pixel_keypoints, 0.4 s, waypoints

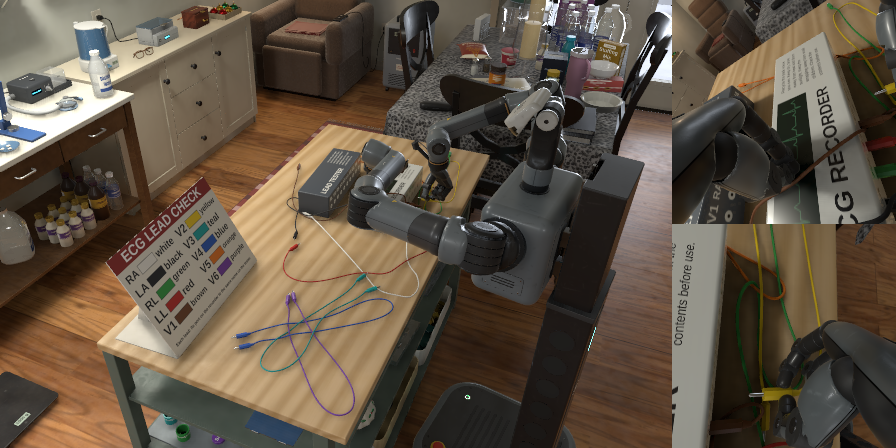R 307 -75 2012, -41 87 26, 73 15 66, 0, tips 15 35 108, 25 54 110, 6 45 64, -14 43 56. L 140 -108 1959, 1 82 57, -6 57 -82, 0, tips 15 -45 122, 24 -49 124, 6 -50 124, -13 -48 121. Base. Camera 1129, 0 -82 -57

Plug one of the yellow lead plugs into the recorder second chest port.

R599418509581466508586468508t503508497i499492494m500500500r500500500 L543406503542457502542452503t506475488i498517492m500509495r500500500 B500500500
